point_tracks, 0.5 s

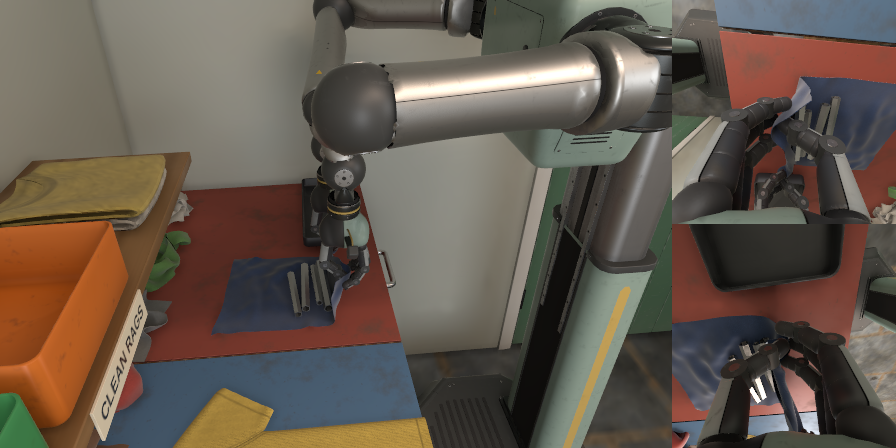R -6 36 1139, 3 84 54, 100 -3 0, 0, tips 0 -3 142, 23 0 143, 0 12 147, -23 1 143. L 17 102 975, 2 84 54, -100 6 -6, 0, tips 0 0 141, 23 -1 143, 0 -14 148, -23 -1 144. Base. Camera 1511, -3 -84 -54
0: (330.5, 193.0, 1.074)
1: (327.8, 238.8, 1.138)
2: (336.5, 238.5, 1.139)
3: (0.000, -0.003, 0.142)
4: (0.023, 0.000, 0.143)
5: (0.000, 0.012, 0.147)
6: (-0.023, 0.001, 0.143)
10: (343.0, 223.4, 0.910)
11: (338.3, 275.2, 0.974)
12: (348.4, 274.5, 0.975)
13: (0.000, 0.000, 0.141)
14: (0.023, -0.001, 0.143)
15: (0.000, -0.014, 0.148)
16: (-0.023, -0.001, 0.144)
base: (0.000, 0.000, 0.000)

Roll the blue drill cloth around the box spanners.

0: (324.1, 190.7, 1.070)
1: (321.7, 236.8, 1.135)
2: (330.4, 236.5, 1.135)
3: (0.000, 0.006, 0.137)
4: (0.023, 0.001, 0.143)
5: (0.000, 0.000, 0.143)
6: (-0.023, 0.000, 0.143)
10: (329.2, 218.4, 0.902)
11: (325.4, 270.9, 0.966)
12: (335.6, 270.2, 0.967)
13: (0.000, -0.007, 0.137)
15: (0.000, 0.000, 0.143)
16: (-0.023, -0.001, 0.143)
